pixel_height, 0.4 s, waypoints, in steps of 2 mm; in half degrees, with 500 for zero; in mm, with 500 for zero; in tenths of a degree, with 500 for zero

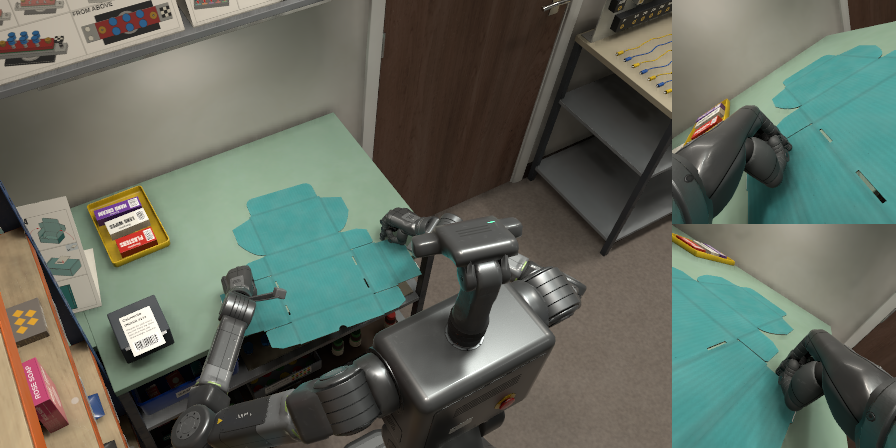R 156 1490 1137, -38 92 12, -61 -34 71, 0, tips 21 44 80, 17 47 124, 6 44 74, -10 40 66, -22 38 60. L -191 1486 963, 12 94 31, 28 26 -92, 0, tips 21 -44 80, 17 -48 125, 6 -43 74, -10 -40 66, -22 -39 60. Base. Camera 2360, 1 78 62, 100 -2 0

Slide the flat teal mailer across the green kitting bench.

R384233440499500499500t500500500i500496498m500500500r500500500l500500501 L248285441500500500500t501500500i500500500m500500501r500500500l500500500 B500500500
